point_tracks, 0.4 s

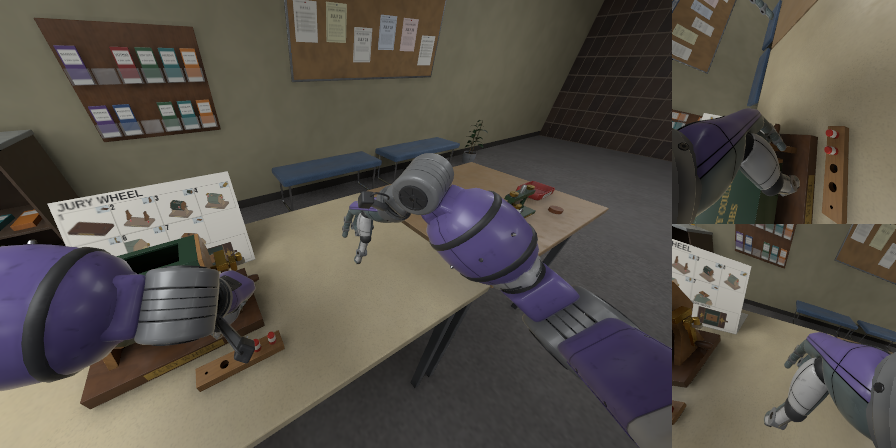R 35 45 507, -25 83 50, -28 -55 79, 48, tips 15 4 125, 15 91 125, 6 44 74, -10 41 66. L -203 179 436, -41 73 55, -24 50 -83, 28, tips 16 -18 124, 15 -77 125, 6 -43 74, -10 -40 66. Base. Head -15 35. Camera 1349, 0 -82 -57
0: (368.3, 195.0, 0.447)
1: (356.2, 253.4, 0.480)
2: (346.0, 234.1, 0.534)
3: (0.015, 0.004, 0.125)
4: (0.015, 0.091, 0.125)
5: (0.006, 0.044, 0.074)
6: (-0.010, 0.041, 0.066)
10: (239.4, 280.0, 0.369)
11: (220.3, 328.2, 0.416)
12: (236.0, 307.1, 0.456)
13: (0.016, -0.018, 0.124)
14: (0.015, -0.077, 0.125)
15: (0.006, -0.043, 0.074)
16: (-0.010, -0.040, 0.066)
base: (0.000, 0.000, 0.000)
head: (-0.255, 0.612)

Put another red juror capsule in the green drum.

0: (368.5, 195.0, 0.447)
1: (356.3, 253.3, 0.480)
2: (346.1, 234.1, 0.534)
6: (-0.010, 0.041, 0.065)
10: (281.0, 295.4, 0.424)
11: (254.3, 339.2, 0.460)
12: (259.4, 317.7, 0.499)
14: (0.016, -0.077, 0.125)
15: (0.006, -0.044, 0.074)
